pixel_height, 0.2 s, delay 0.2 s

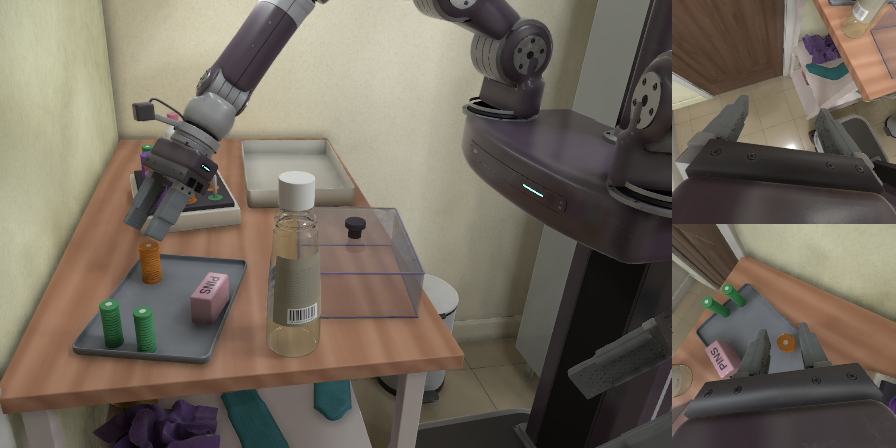R -251 348 697, -42 75 -52, -77 0 63, 41. L 224 309 322, -68 73 10, 26 11 96, 94. Camera 440, 2 43 90, 100 -5 0

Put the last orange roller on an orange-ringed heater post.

R147242063 L599416131500500500500
